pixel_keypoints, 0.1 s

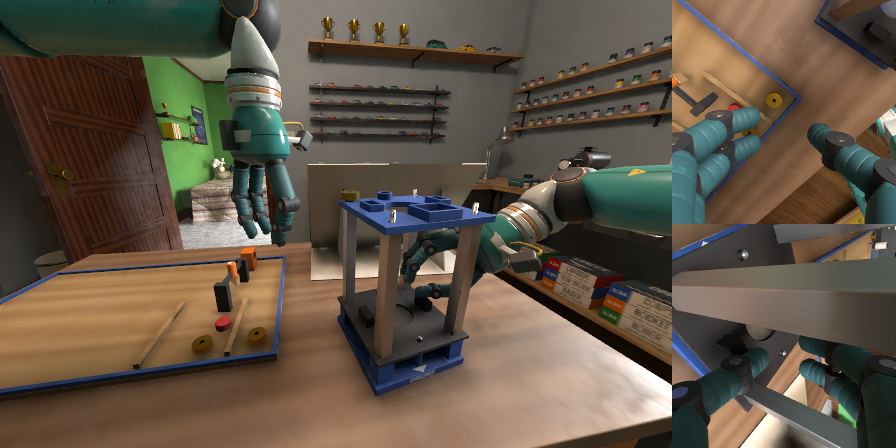R 127 88 348, -81 54 21, -58 -79 -21, 22, tips 0 -20 145, 12 19 146, -12 19 146. L -93 7 305, 1 95 30, 73 20 -66, 34, tips 0 26 146, 12 -25 146, -12 -25 147. Base. Head 19 17. Camera 285, 0 -96 -30

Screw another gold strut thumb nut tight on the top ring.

R654526503589604505572568501t500492502i500500500m500500500 L396411511420553525398539496t500500500i500500500m500500500 B500500500
